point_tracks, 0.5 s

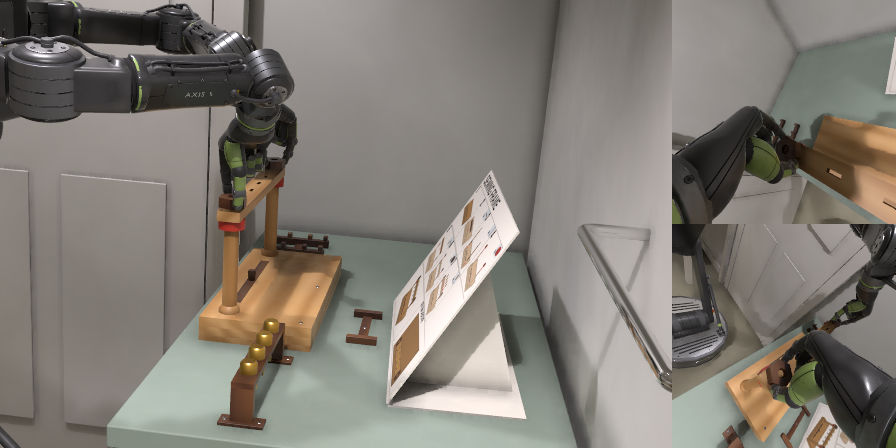R -160 -43 1364, -7 96 25, -34 -26 90, 21, tips 14 21 124, 16 70 125, 6 44 65, -9 41 58, -21 40 53. L -117 -125 1676, -8 96 25, -73 12 -68, 21, tips 16 -22 124, 15 -72 125, 7 -44 65, -10 -41 57, -21 -40 52. Base. Camera 547, 7 -96 -25
0: (235.0, 119.1, 1.333)
1: (235.2, 198.8, 1.345)
2: (229.0, 192.7, 1.382)
3: (0.014, 0.021, 0.124)
4: (0.016, 0.070, 0.125)
5: (0.006, 0.044, 0.065)
6: (-0.009, 0.041, 0.058)
7: (-0.021, 0.040, 0.053)
10: (277.6, 94.7, 1.646)
11: (265.4, 158.2, 1.662)
12: (282.0, 156.8, 1.689)
13: (0.016, -0.022, 0.124)
14: (0.015, -0.072, 0.125)
15: (0.007, -0.044, 0.065)
16: (-0.010, -0.041, 0.057)
17: (-0.021, -0.040, 0.052)
base: (0.000, 0.000, 0.000)

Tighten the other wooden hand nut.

0: (234.7, 118.9, 1.334)
1: (226.4, 196.8, 1.353)
2: (236.9, 194.2, 1.375)
3: (0.018, 0.036, 0.121)
4: (0.017, 0.055, 0.122)
5: (0.006, 0.045, 0.063)
6: (-0.010, 0.043, 0.056)
7: (-0.022, 0.042, 0.051)
10: (276.9, 94.7, 1.647)
11: (266.7, 156.8, 1.679)
12: (279.9, 158.1, 1.675)
13: (0.016, -0.036, 0.121)
14: (0.017, -0.057, 0.122)
15: (0.007, -0.045, 0.063)
16: (-0.011, -0.042, 0.056)
17: (-0.021, -0.041, 0.051)
